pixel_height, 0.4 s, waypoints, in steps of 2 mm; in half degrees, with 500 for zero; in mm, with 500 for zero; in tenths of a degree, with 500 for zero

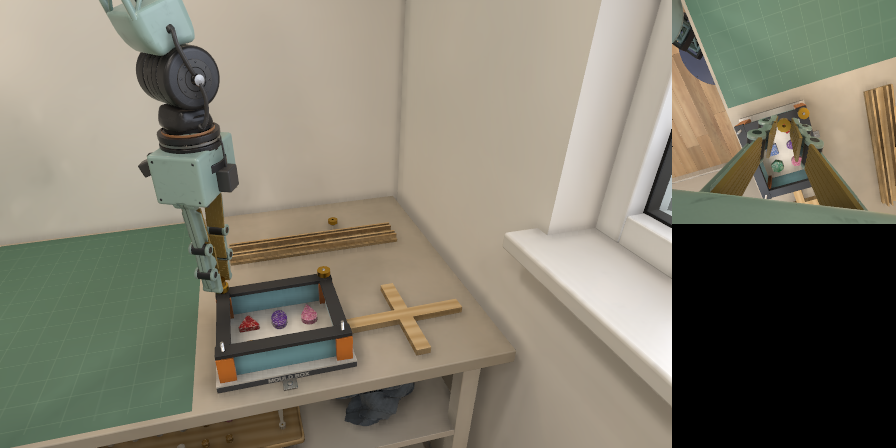R -223 453 649, -1 100 2, 21 -2 98, 26. Base. Camera 1404, -1 48 87, 100 3 0

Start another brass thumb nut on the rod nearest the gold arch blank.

R213292484498442499474 B500500500
